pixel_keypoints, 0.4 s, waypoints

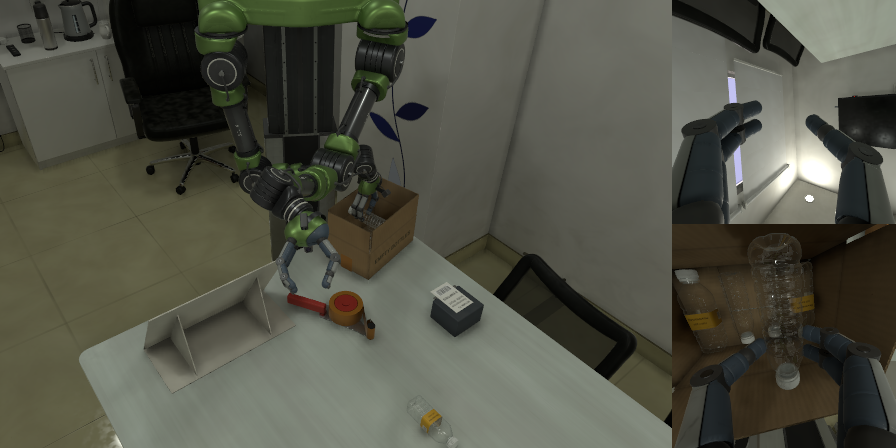R 97 -35 1975, -13 85 51, -61 33 -72, 37, tips 0 -27 145, 12 27 146, -12 27 146. L -53 114 1122, 7 88 -47, 99 -10 -6, 48, tips 0 33 146, 12 -32 146, -12 -32 147. Base. Camera 2131, 2 -78 -62

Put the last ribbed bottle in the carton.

R528472524527513520519519526t500509498i500493498m500493498 L470505500492583500454588500i500500500m500500500 B500500500
